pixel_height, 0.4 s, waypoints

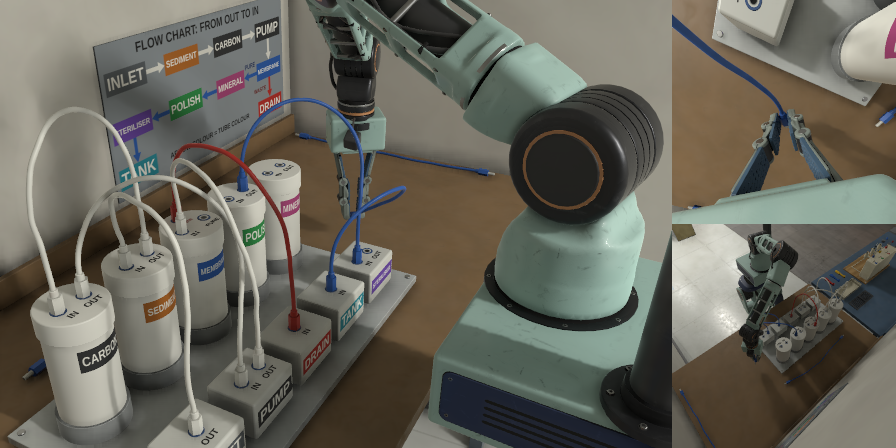R 37 561 1101, 0 100 3, -98 0 -17, 14. Base. Camera 626, 0 48 88, 100 -1 0

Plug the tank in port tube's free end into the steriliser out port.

R362207086454543501486
